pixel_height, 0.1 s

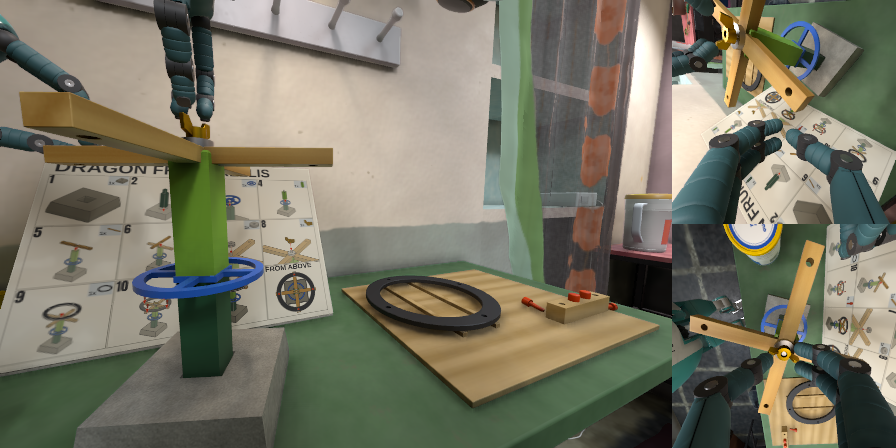R -143 -97 253, 0 100 0, -36 0 93, 22, tips 0 -20 145, 12 19 146, -12 19 146. L -287 -60 282, 54 74 40, -60 68 -44, 3, tips 0 11 145, 12 -10 146, -12 -9 146. Base. Head -40 6. Camera 230, 0 11 99, 100 0 0

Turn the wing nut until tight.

R188094327500444500500t500500500i500500500m500500500 L074141291500500500501t500500500i500499500m500499500 B500500500
